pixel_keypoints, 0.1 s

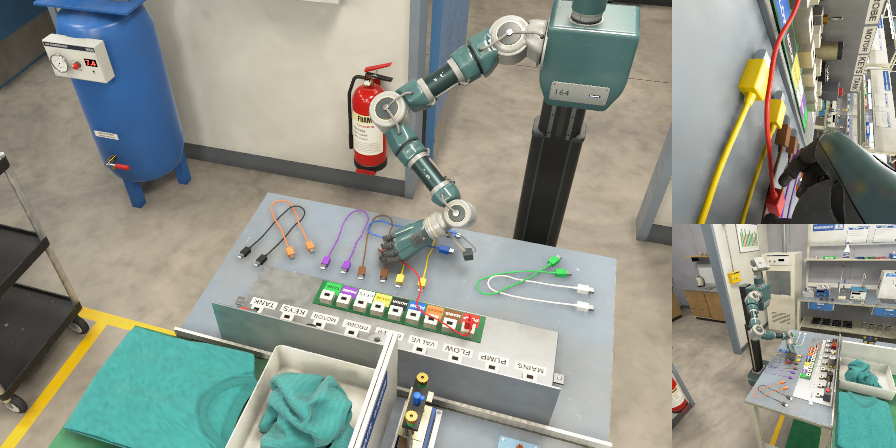R 139 74 1650, -51 16 84, -69 51 -52, 17, tips 15 24 125, 16 70 126, 7 43 74, -10 41 66, -21 40 60. Base. Camera 2003, -5 -73 -68

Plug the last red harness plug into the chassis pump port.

R580532501555537499548546502t500501500i500498500m500500500r500499500l499500499 B500500500
